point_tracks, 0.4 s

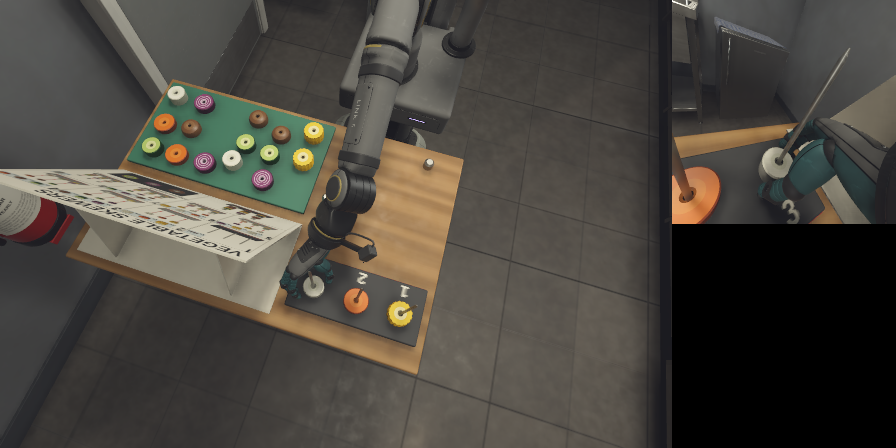R -45 118 654, 14 65 75, -93 35 -14, 52, tips 12 7 105, 18 71 105, 3 72 106. Base. Camera 690, 1 -34 -94
0: (297.6, 247.2, 0.565)
1: (328.8, 278.0, 0.659)
2: (293.5, 292.3, 0.649)
3: (0.012, 0.007, 0.105)
4: (0.018, 0.071, 0.105)
5: (0.003, 0.072, 0.106)
base: (0.000, 0.000, 0.000)

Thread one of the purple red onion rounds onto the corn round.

0: (302.6, 228.0, 0.546)
1: (334.2, 262.3, 0.641)
2: (297.6, 276.9, 0.631)
3: (0.013, 0.007, 0.105)
